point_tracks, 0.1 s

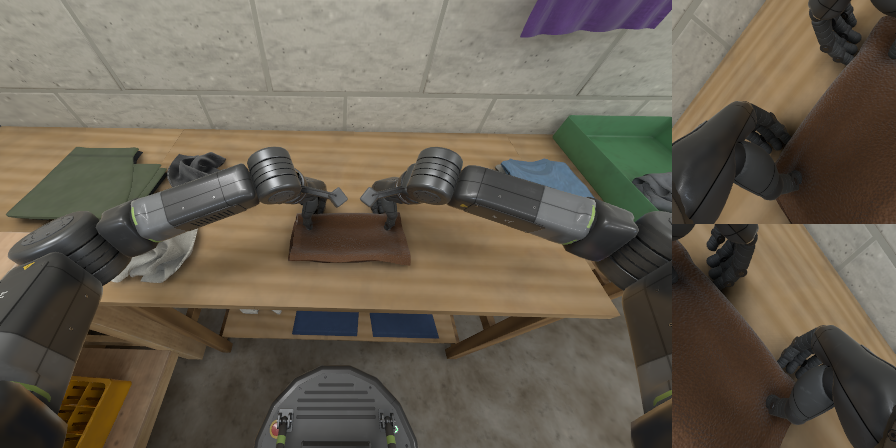R 111 -17 599, 3 65 76, -33 -71 62, 36, tips 15 19 124, 21 70 125, 4 71 125, -12 69 122, -28 76 110. L -52 -17 599, -3 65 76, -35 70 -62, 35, tips 15 -19 124, 21 -70 125, 4 -70 125, -12 -70 121, -28 -72 109. Base. Head 0 46. Camera 1273, 0 -59 -81
0: (387.4, 176.7, 0.508)
1: (386.3, 224.4, 0.581)
2: (375.9, 208.3, 0.616)
3: (0.015, 0.019, 0.124)
4: (0.021, 0.070, 0.125)
5: (0.004, 0.071, 0.125)
6: (-0.012, 0.069, 0.122)
7: (-0.028, 0.076, 0.110)
10: (311.2, 176.6, 0.508)
11: (308.6, 224.1, 0.582)
12: (317.8, 208.3, 0.616)
13: (0.015, -0.019, 0.124)
14: (0.021, -0.070, 0.125)
15: (0.004, -0.070, 0.125)
16: (-0.012, -0.070, 0.121)
17: (-0.028, -0.072, 0.109)
base: (0.000, 0.000, 0.000)
head: (0.001, 0.799)

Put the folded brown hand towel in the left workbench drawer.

0: (388.0, 177.6, 0.508)
1: (386.1, 224.3, 0.583)
2: (377.1, 210.4, 0.614)
3: (0.015, 0.022, 0.124)
4: (0.021, 0.065, 0.125)
5: (0.004, 0.067, 0.125)
6: (-0.012, 0.063, 0.122)
7: (-0.028, 0.072, 0.110)
10: (311.3, 177.2, 0.507)
11: (308.9, 223.6, 0.583)
12: (316.8, 210.2, 0.612)
13: (0.015, -0.024, 0.124)
14: (0.021, -0.065, 0.125)
15: (0.004, -0.065, 0.125)
16: (-0.012, -0.066, 0.121)
17: (-0.028, -0.067, 0.109)
head: (-0.002, 0.798)
